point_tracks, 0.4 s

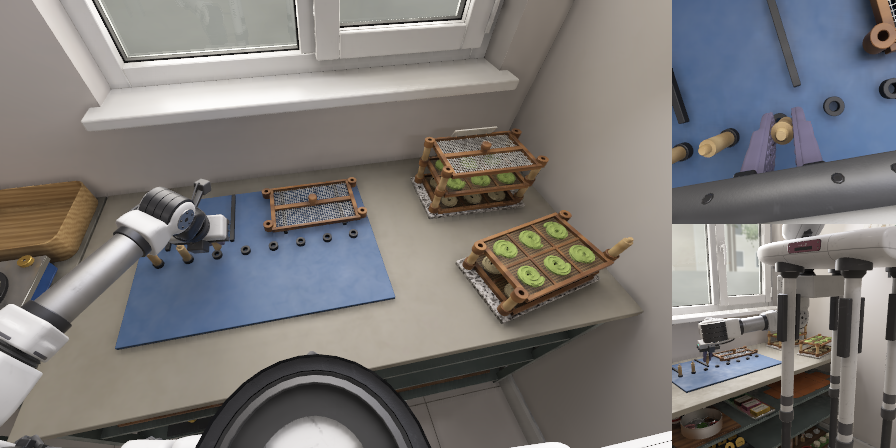R -286 39 710, -4 27 96, 100 -8 6, 17. Base. Head -10 50. Camera 1402, 0 -64 -77
0: (193.1, 226.3, 0.595)
1: (206.3, 240.1, 0.709)
2: (222.2, 238.8, 0.711)
base: (0.000, 0.000, 0.000)
head: (-0.176, 0.878)

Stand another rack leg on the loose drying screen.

0: (235.1, 218.9, 0.588)
1: (244.4, 233.4, 0.703)
2: (258.1, 233.2, 0.703)
